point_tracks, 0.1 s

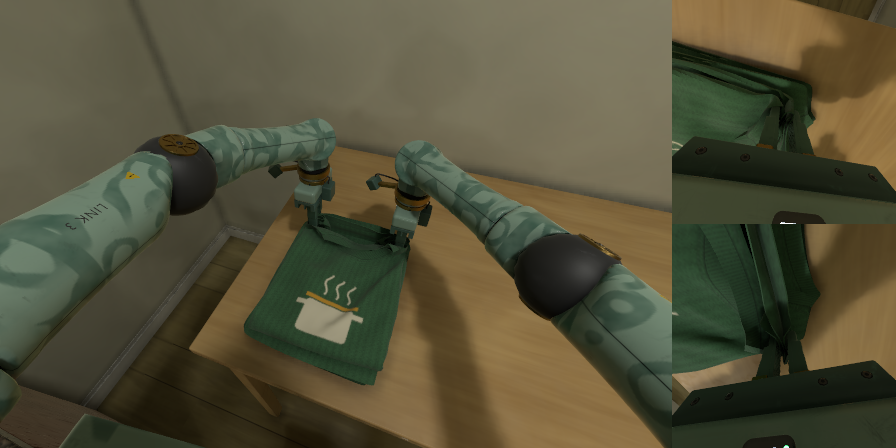R 147 41 673, -2 72 70, 35 -65 68, 11. L -51 -14 719, -3 72 70, 33 -65 68, 14. Base. Head 12 48. Camera 1405, 0 -67 -74
0: (409.3, 200.7, 0.589)
1: (397.7, 245.8, 0.662)
2: (400.4, 236.4, 0.684)
10: (312.9, 176.8, 0.636)
11: (316.7, 212.9, 0.731)
12: (311.4, 221.7, 0.708)
base: (0.000, 0.000, 0.000)
head: (0.208, 0.836)

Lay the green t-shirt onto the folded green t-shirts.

0: (409.3, 201.1, 0.589)
1: (397.4, 247.6, 0.660)
2: (401.3, 234.1, 0.689)
10: (312.4, 177.6, 0.636)
11: (317.5, 211.6, 0.736)
12: (310.7, 223.2, 0.707)
head: (0.211, 0.836)
